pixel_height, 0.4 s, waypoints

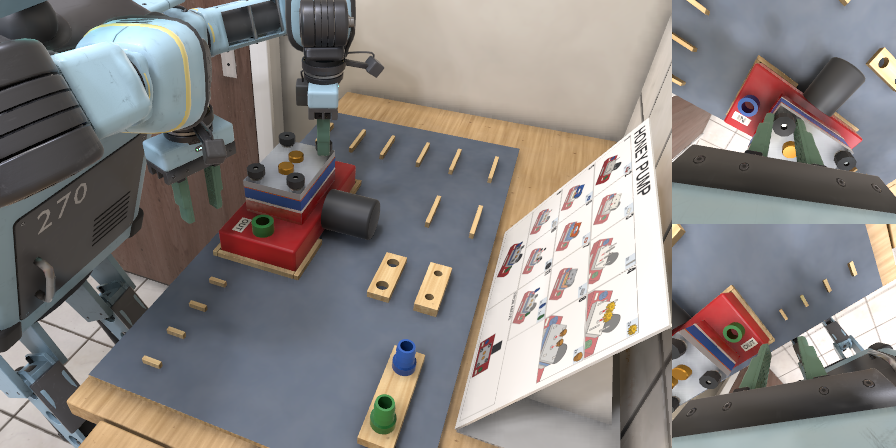R -188 471 632, 0 100 0, -68 0 -74, 38. L -15 484 839, 0 100 0, 0 0 -100, 28. Base. Camera 626, 1 62 78, 100 -1 0

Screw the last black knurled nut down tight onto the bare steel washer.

R200205155 L323142142500602500492 B500500500
